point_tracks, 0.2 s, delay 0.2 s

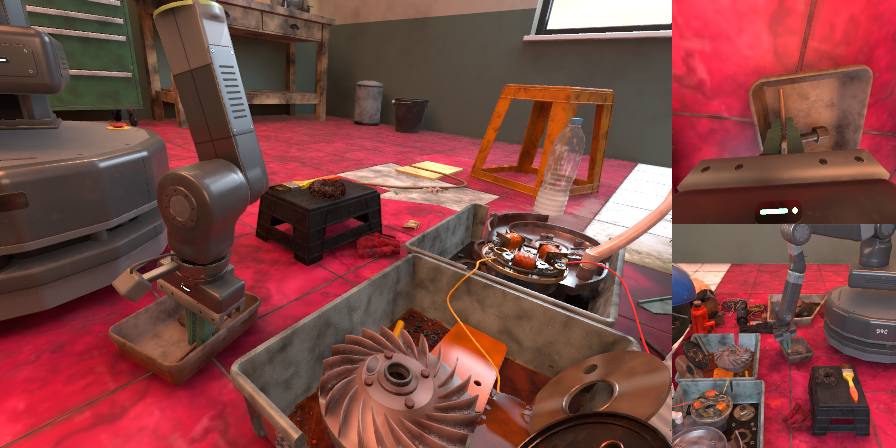R -196 164 492, -20 87 45, -86 -37 35, 6. Camera 378, 5 -92 -39
0: (200.3, 269.9, 0.437)
1: (205.5, 342.0, 0.487)
2: (192.2, 333.0, 0.496)

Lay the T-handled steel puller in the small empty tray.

0: (200.0, 271.8, 0.439)
1: (205.6, 343.8, 0.488)
2: (192.7, 335.1, 0.497)
